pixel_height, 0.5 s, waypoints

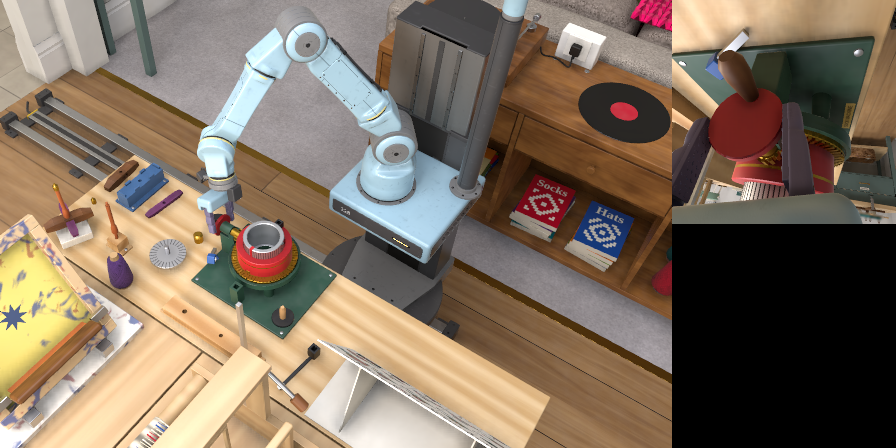R -214 1330 1104, 10 94 -33, 55 23 80, 56. Base. Camera 1423, 3 77 63, 100 -4 0

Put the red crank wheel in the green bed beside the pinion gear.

R228216093500500500514 B500499500
